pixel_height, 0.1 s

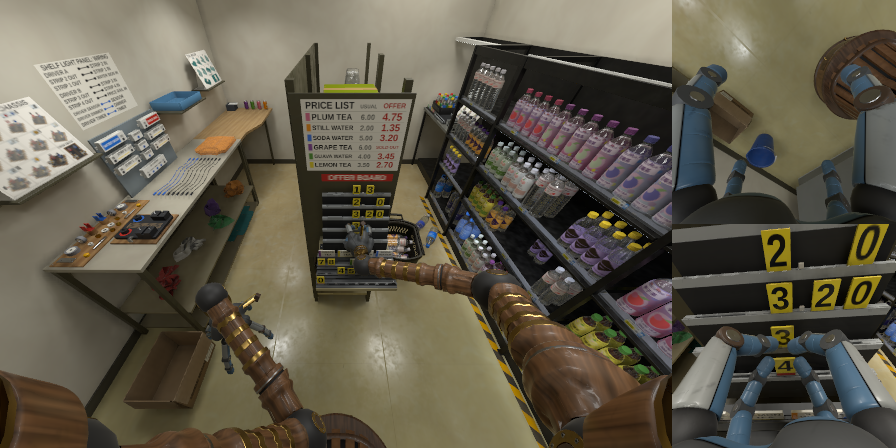R 101 786 786, -2 31 95, 66 72 -22, 34, tips 0 -25 174, 20 0 173, 5 29 177, -28 -6 176. L -356 874 324, 0 100 0, 100 0 0, 195, tips 0 110 179, 110 0 179, 0 -110 179, -110 0 179. Base. Head 0 43. Camera 973, 0 68 73, 100 0 0

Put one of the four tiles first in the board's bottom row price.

R355231181500500500484t500500500i500500500m495491496r508505497 L240335098500500500500 B500500500 E500500
